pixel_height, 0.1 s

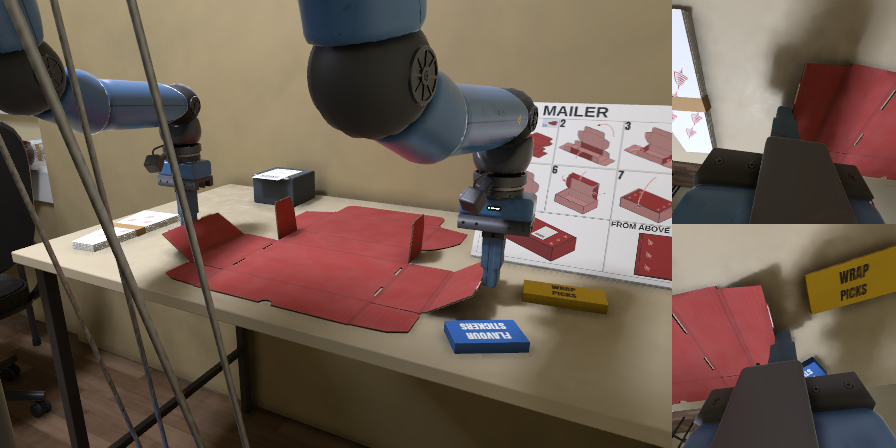R 221 284 644, 1 100 0, 89 -1 -46, 0. L -288 284 910, 0 100 0, 89 1 -46, 0. Base. Camera 325, 0 30 95, 100 0 0

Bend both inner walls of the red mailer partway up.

R478262058500500501500 L195214058499500500501 B500500500
